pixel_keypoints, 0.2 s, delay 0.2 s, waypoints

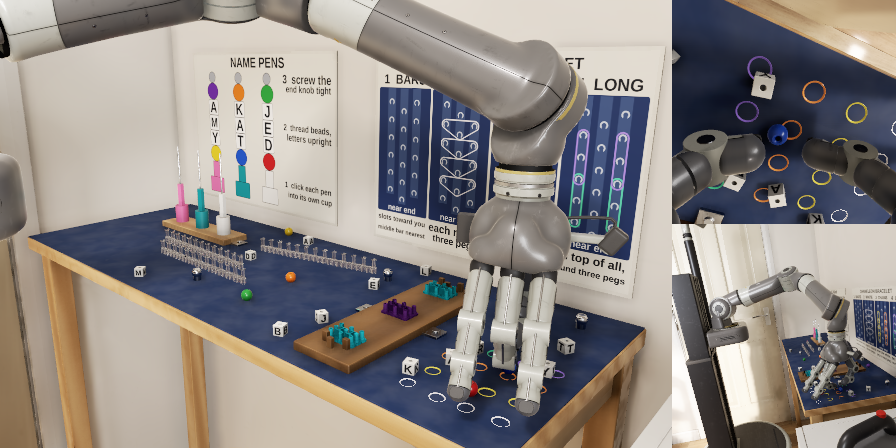R 190 142 666, -2 98 22, -39 19 -90, 24, tips 0 -25 157, 30 125 157, 0 23 161, -30 125 157. Base. Camera 336, 0 -97 -26

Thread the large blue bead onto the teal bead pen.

R680540504674688498668707510t500504500i500500500m500495499r500500500 B500500499
